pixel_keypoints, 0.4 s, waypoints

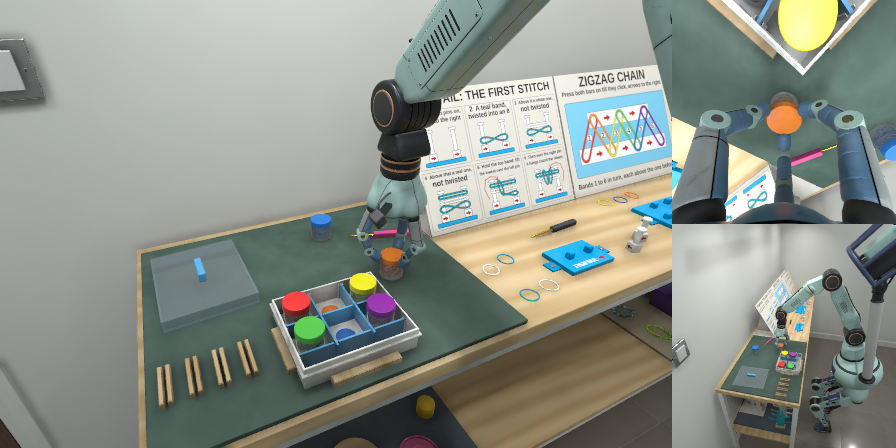R 98 50 673, 1 86 52, -56 -43 71, 37, tips 0 -26 146, 23 13 146, -23 14 146. Base. Camera 440, 0 -86 -51

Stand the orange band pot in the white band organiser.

R562428481564534490548516475t500508497i490495496m510494496 B500500500
